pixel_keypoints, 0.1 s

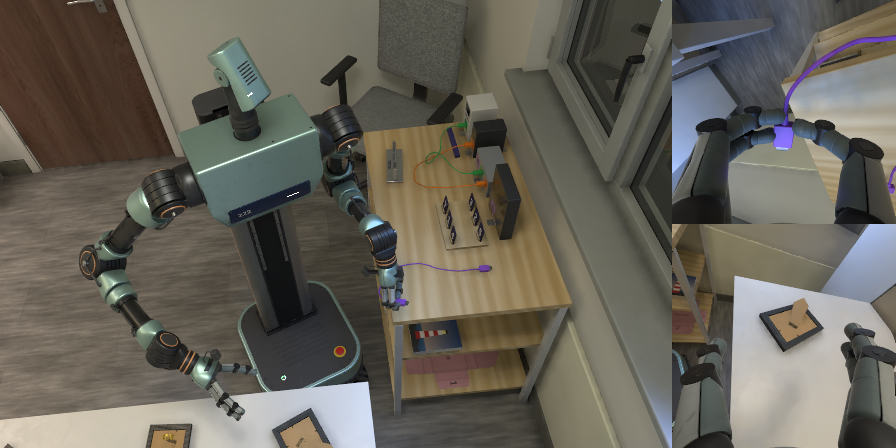R -236 433 1505, 86 49 15, -12 47 -87, 126, tips 0 -75 146, 12 74 147, -12 74 147. L 179 234 1718, 24 83 50, 37 -55 75, 11, tips 0 17 130, 12 -7 131, -12 -16 131. Base. Camera 1558, -8 -63 -77

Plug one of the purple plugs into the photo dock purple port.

R368715500415718500401778500 L551567500560612498559619503t500484491i500513492m500514493 B495502531
